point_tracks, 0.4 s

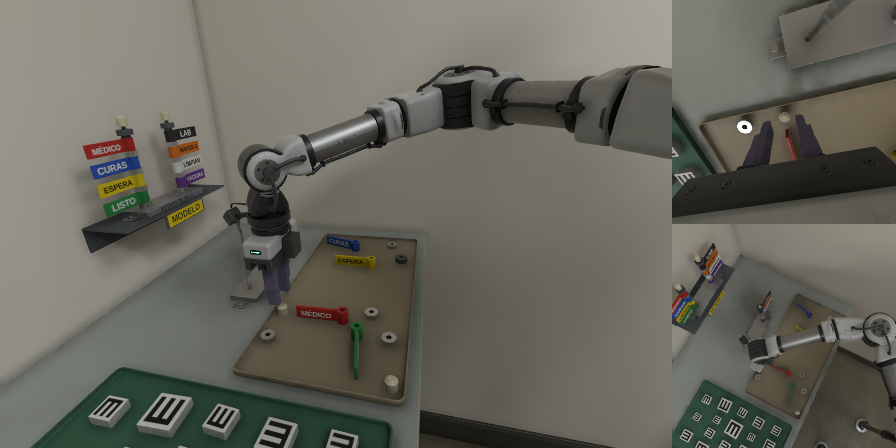R -101 120 584, 5 92 38, 26 -38 89, 32. Camera 381, -5 -92 -38
0: (269.9, 228.6, 0.538)
1: (272.2, 298.5, 0.561)
2: (284.3, 282.1, 0.607)

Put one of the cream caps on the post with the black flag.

0: (271.4, 234.1, 0.543)
1: (273.4, 303.1, 0.566)
2: (285.5, 286.6, 0.612)
